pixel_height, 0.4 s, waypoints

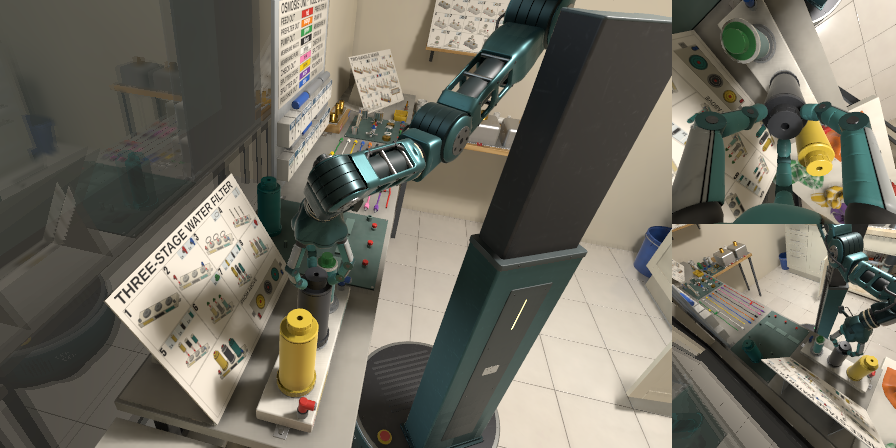R 7 494 552, 0 100 1, 26 0 -96, 46, tips 0 -31 152, 27 15 151, -28 16 152. Base. Camera 697, 5 56 82, 100 -9 0

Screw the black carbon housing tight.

R315274202499416499503t500498501i502501501m500500500 B500500500
